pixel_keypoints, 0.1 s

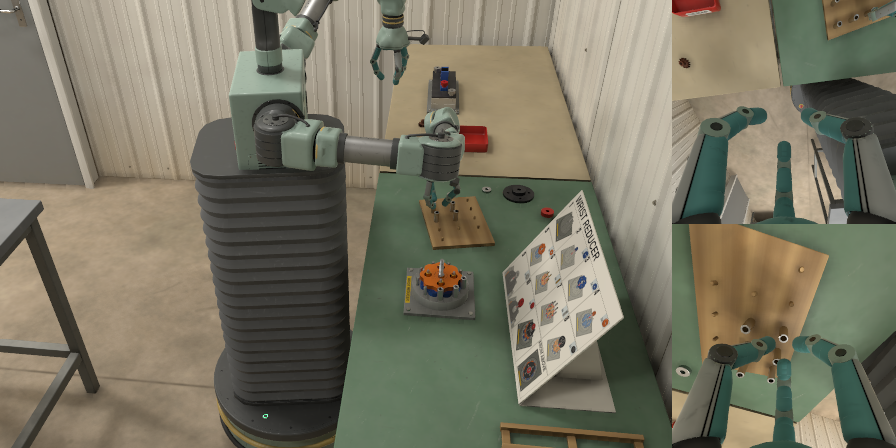R 283 -64 1812, 4 81 59, -98 -9 19, 24, tips 0 -20 146, 17 10 146, -17 10 147. L 164 -432 1896, 4 81 58, 25 56 -79, 45, tips 0 31 147, 27 -15 147, -27 -15 147. Base. Camera 1965, -4 -81 -59

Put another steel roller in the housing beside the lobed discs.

R602412503605469503593467502t500500500i500500500m500499500 L555218500558283502551273498t500500500i500500500m500501500 B500500500
